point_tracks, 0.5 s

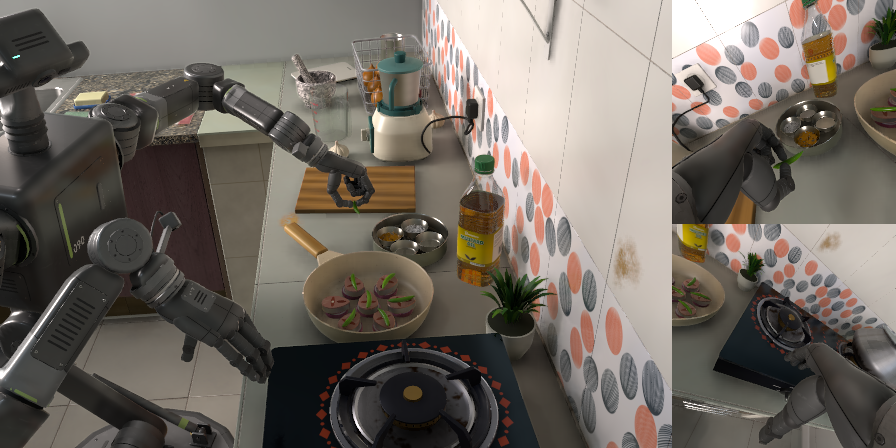R -154 189 919, 7 84 54, 98 6 -20, 96, tips 15 -12 123, 21 106 124, 4 106 125, -13 107 122, -28 104 102. L 46 -36 1454, 23 93 29, -97 22 5, 0, tips 18 -35 106, 19 -54 108, 7 -43 71, -9 -41 63, -21 -40 57. Base. Camera 1631, -7 -84 -54
0: (210.9, 290.8, 0.854)
1: (186.9, 353.6, 0.931)
2: (264.7, 361.6, 0.908)
3: (0.015, -0.012, 0.123)
4: (0.021, 0.106, 0.124)
5: (0.004, 0.106, 0.125)
6: (-0.013, 0.107, 0.122)
7: (-0.028, 0.104, 0.102)
10: (343.5, 154.8, 1.419)
11: (351.2, 207.6, 1.455)
12: (359.9, 205.6, 1.454)
13: (0.018, -0.035, 0.106)
14: (0.019, -0.054, 0.108)
15: (0.007, -0.043, 0.071)
16: (-0.009, -0.041, 0.063)
17: (-0.021, -0.040, 0.057)
base: (0.000, 0.000, 0.000)

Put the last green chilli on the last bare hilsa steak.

0: (211.0, 290.9, 0.854)
1: (186.9, 353.6, 0.931)
2: (264.7, 361.7, 0.908)
10: (344.3, 169.8, 1.359)
11: (346.2, 225.3, 1.393)
12: (355.0, 225.2, 1.385)
13: (0.018, -0.036, 0.106)
14: (0.019, -0.053, 0.108)
16: (-0.010, -0.041, 0.063)
